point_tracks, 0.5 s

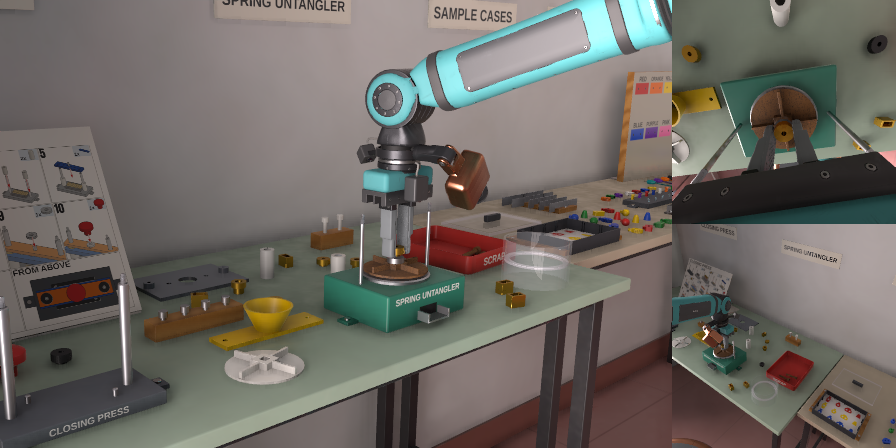R 91 35 1170, -2 97 22, 69 -15 70, 24. Camera 396, 2 -97 -23
0: (397.9, 167.6, 1.144)
1: (385.9, 248.4, 1.155)
2: (404.3, 243.4, 1.186)

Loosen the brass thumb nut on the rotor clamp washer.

0: (398.1, 167.7, 1.145)
1: (376.4, 244.4, 1.179)
2: (414.5, 247.5, 1.164)
